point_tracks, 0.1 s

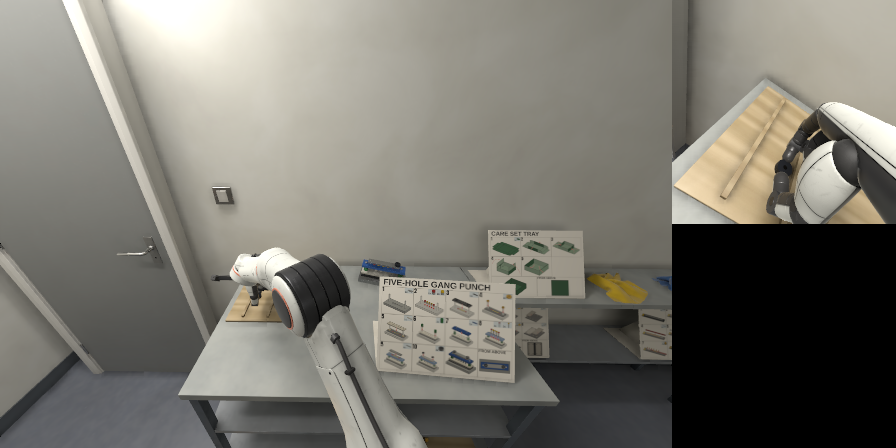R -316 303 924, -9 88 46, -2 -47 88, 8, tips 25 46 154, 25 87 156, 9 64 89, -14 61 79, -31 60 72. Base. Camera 756, 0 -89 -46
0: (256.1, 273.9, 0.869)
1: (257.3, 299.1, 0.912)
2: (259.2, 294.0, 0.937)
3: (0.025, 0.046, 0.154)
4: (0.025, 0.087, 0.156)
5: (0.009, 0.064, 0.089)
6: (-0.014, 0.061, 0.079)
7: (-0.031, 0.060, 0.072)
base: (0.000, 0.000, 0.000)

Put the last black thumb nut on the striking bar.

0: (267.7, 267.0, 0.876)
1: (268.7, 291.8, 0.922)
2: (269.6, 288.3, 0.939)
3: (0.025, 0.060, 0.148)
4: (0.028, 0.072, 0.149)
